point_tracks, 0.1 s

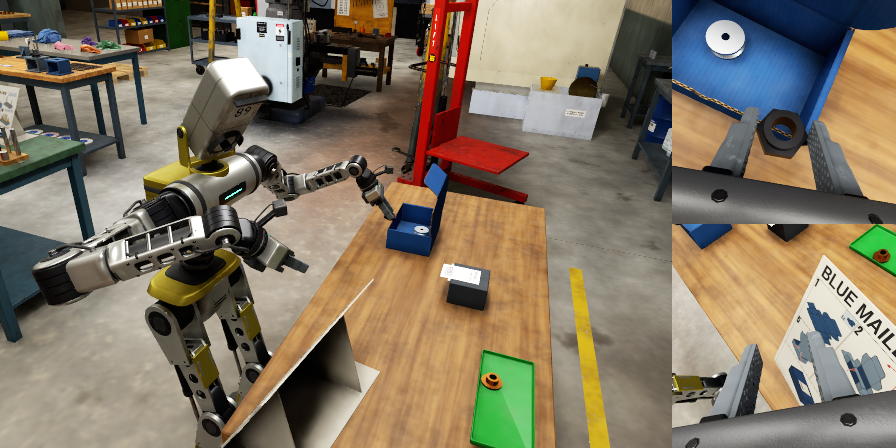R -85 79 1019, 56 36 75, 65 38 -66, 40. L 189 -39 1719, 58 75 33, -10 46 -88, 43. Base. Camera 887, 4 -88 -47
0: (255.0, 242.0, 0.929)
1: (285.7, 254.7, 1.039)
2: (302.7, 267.0, 1.000)
10: (370.0, 185.6, 1.679)
11: (388.8, 216.0, 1.691)
12: (388.8, 208.1, 1.746)
base: (0.000, 0.000, 0.000)

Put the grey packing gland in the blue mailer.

0: (255.0, 242.1, 0.929)
1: (285.7, 254.8, 1.039)
2: (302.6, 267.1, 1.000)
10: (376.5, 185.0, 1.689)
11: (394.5, 215.3, 1.700)
12: (395.6, 208.8, 1.746)
